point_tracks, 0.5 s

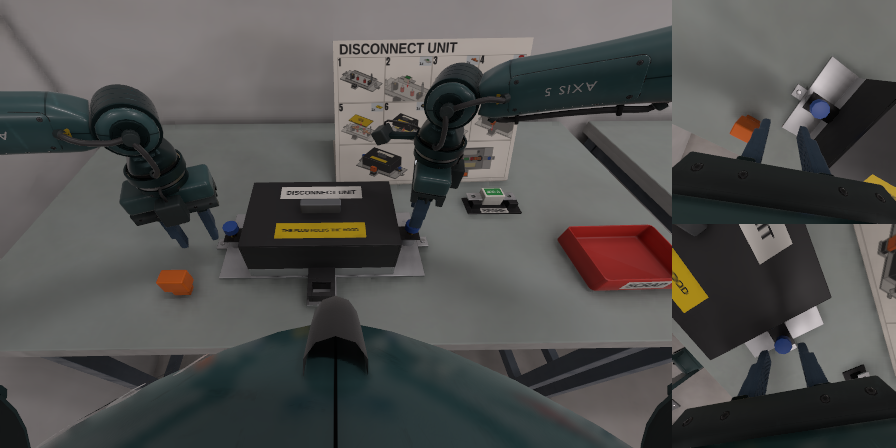R 145 -22 505, 0 64 77, 24 -74 62, 38. L -232 19 473, 0 64 77, 94 -27 22, 38. Base. Head 0 50. Camera 459, 0 -64 -77
0: (434.1, 155.2, 0.413)
1: (415.0, 222.6, 0.487)
2: (417.0, 199.2, 0.523)
10: (163.7, 180.4, 0.381)
11: (214.9, 229.8, 0.480)
12: (178.9, 239.3, 0.467)
base: (0.000, 0.000, 0.000)
head: (-0.001, 0.873)

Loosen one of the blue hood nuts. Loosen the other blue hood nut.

0: (434.2, 155.0, 0.413)
1: (415.1, 222.5, 0.487)
2: (417.1, 199.1, 0.523)
10: (194.5, 162.5, 0.408)
11: (232.6, 223.3, 0.490)
12: (209.0, 210.6, 0.510)
